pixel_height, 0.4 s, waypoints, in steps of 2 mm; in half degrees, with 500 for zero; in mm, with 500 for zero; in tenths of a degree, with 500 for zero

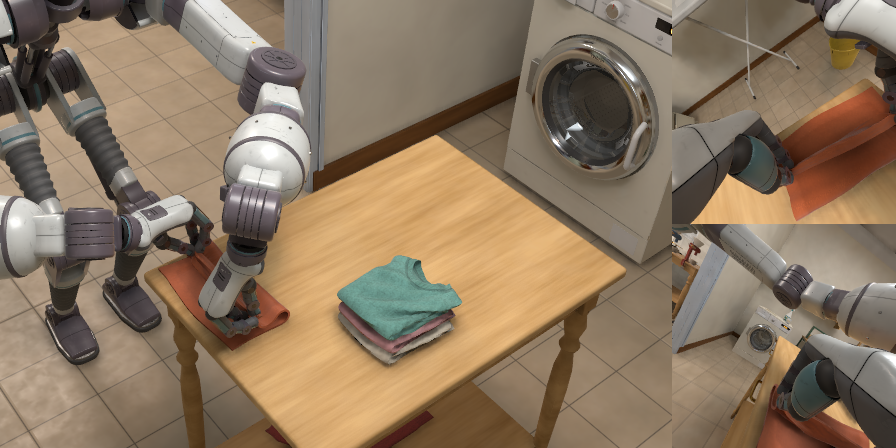R -235 1229 1322, 34 90 28, 70 -44 56, 0, tips 19 48 152, 25 64 155, 6 63 153. L -117 1229 1143, 35 89 29, 70 -45 55, 0, tips 22 -47 154, 31 -66 156, 6 -61 152. Base. Camera 2073, 2 66 75, 100 -3 0

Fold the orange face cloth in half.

R190244421500500500523t503489501i505515500m500516502 L245314421500500501525t499511499i499486498m500481502 B500500500
